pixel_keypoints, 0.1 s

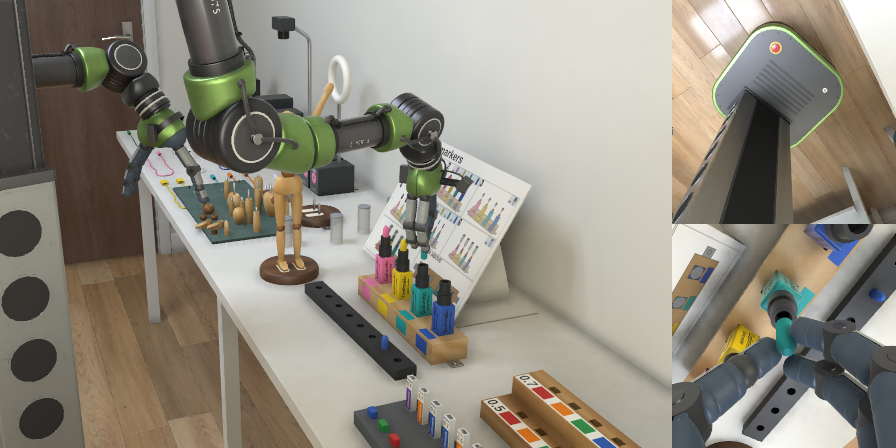R 153 29 1442, -2 96 29, -43 26 -87, 2, tips 0 -10 146, 12 12 147, -12 6 146. L -313 -60 1492, -1 94 34, 96 11 -26, 126, tips 0 75 145, 12 -74 147, -12 -74 147. Base. Camera 697, 1 -94 -34

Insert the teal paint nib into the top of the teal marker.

R588427500586523499582527503t500503499i500496499m500500500 L326354500 B500500500
